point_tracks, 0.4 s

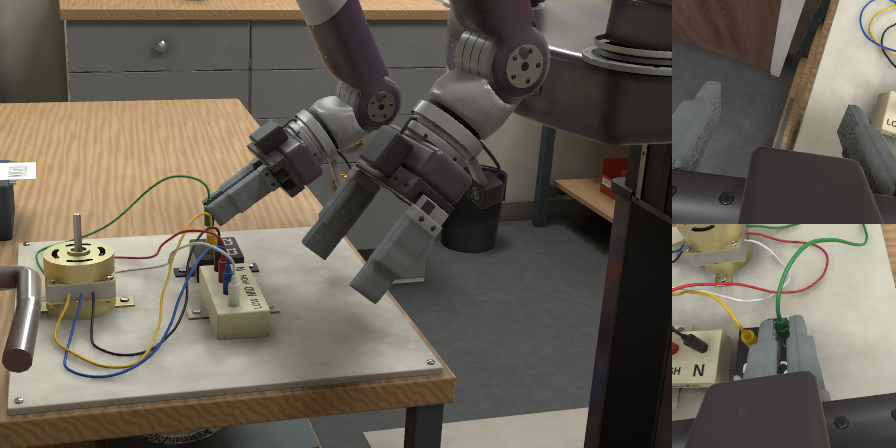R -138 -19 1194, -79 60 -12, -37 -32 87, 10. L 8 32 880, -61 79 0, -41 -32 85, 94. Base. Camera 459, 4 -94 -33
0: (299.0, 147.3, 1.208)
1: (221.3, 211.2, 1.181)
2: (214.4, 203.3, 1.207)
10: (428.4, 151.4, 0.880)
11: (317.8, 238.4, 0.929)
12: (372.6, 284.8, 0.832)
base: (0.000, 0.000, 0.000)

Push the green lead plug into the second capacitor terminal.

0: (299.7, 159.6, 1.210)
1: (220.4, 221.6, 1.188)
2: (215.9, 216.1, 1.205)
10: (428.3, 151.5, 0.880)
11: (317.7, 238.5, 0.929)
12: (372.5, 284.9, 0.832)
